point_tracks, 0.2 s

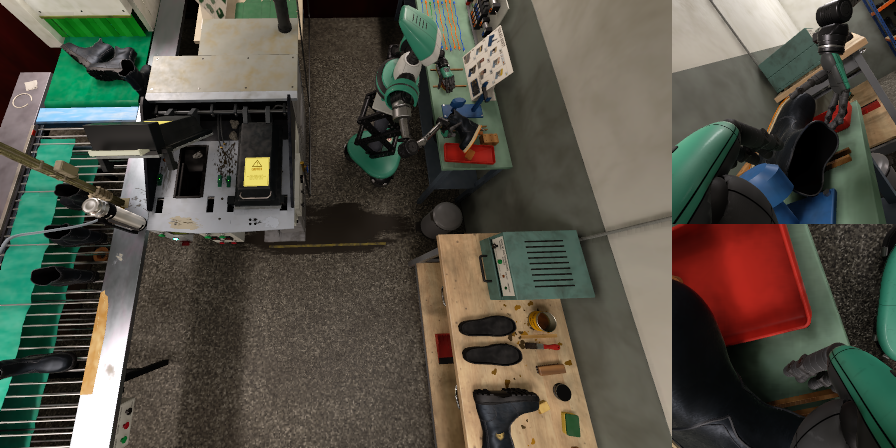R 820 -648 1817, 85 -35 40, -23 44 87, 96, tips 15 -12 123, 21 103 125, 4 107 125, -12 106 122, -28 105 102. L 767 -962 1881, 10 76 64, -26 -60 76, 96, tips 15 12 123, 21 -106 124, 4 -106 125, -12 -107 122, -28 -105 102. Base. Camera 2448, 1 -27 -96
0: (441.8, 132.8, 1.770)
1: (459.1, 122.6, 1.767)
2: (448.7, 135.3, 1.868)
3: (0.015, -0.012, 0.123)
4: (0.021, 0.103, 0.125)
5: (0.004, 0.107, 0.125)
6: (-0.012, 0.106, 0.122)
7: (-0.028, 0.105, 0.102)
10: (445.1, 69.4, 1.804)
11: (437.8, 86.7, 1.925)
12: (447.1, 90.2, 1.837)
13: (0.015, 0.012, 0.123)
14: (0.021, -0.106, 0.124)
15: (0.004, -0.106, 0.125)
16: (-0.012, -0.107, 0.122)
17: (-0.028, -0.105, 0.102)
base: (0.000, 0.000, 0.000)

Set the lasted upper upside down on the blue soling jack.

0: (442.9, 133.3, 1.775)
1: (460.1, 123.1, 1.772)
2: (449.8, 135.7, 1.873)
3: (0.015, -0.010, 0.124)
4: (0.021, 0.104, 0.125)
5: (0.004, 0.104, 0.125)
6: (-0.012, 0.104, 0.122)
7: (-0.028, 0.103, 0.103)
13: (0.016, 0.013, 0.123)
17: (-0.028, -0.105, 0.101)
